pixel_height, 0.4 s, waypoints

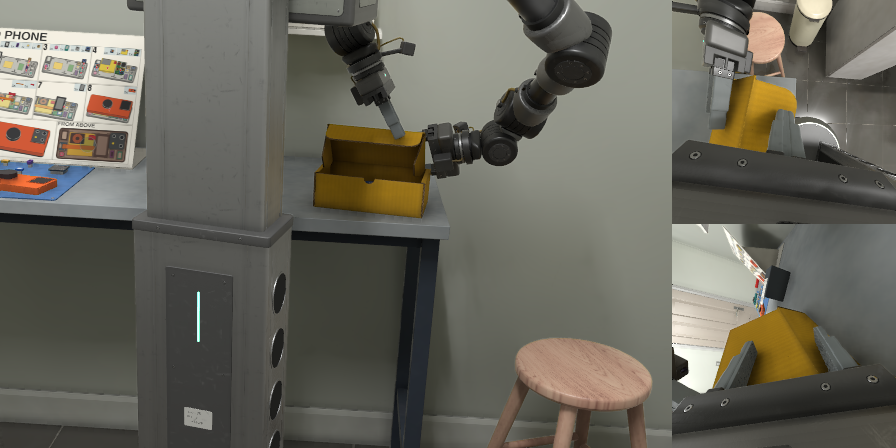R 148 404 1693, -95 24 18, 30 83 46, 75. L 136 327 1582, 49 87 -10, -19 0 -98, 0. Base. Camera 495, 2 31 95, 100 -5 0

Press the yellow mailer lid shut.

R396158089507498499501 L395149130500500500500
